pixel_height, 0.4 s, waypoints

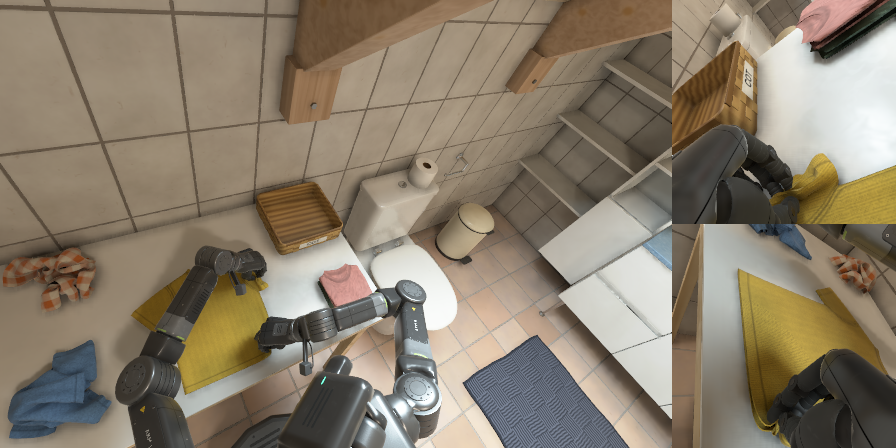R 36 976 310, -3 100 1, -100 -4 9, 0, tips 13 54 119, 22 52 125, 2 57 125, -12 49 122, -28 52 110. L -39 979 530, 6 100 5, -77 8 -64, 2, tips 16 -42 122, 21 -58 124, 4 -59 124, -13 -56 122, -28 -58 110. Base. Camera 994, 18 76 62, 97 -23 0

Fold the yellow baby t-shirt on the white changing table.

R268347022501499498500t507521486i498483491m502488494r500500500l500500500 L252275024501500498498t500497499i500502499m500500500r500500500l500501500 B500500500
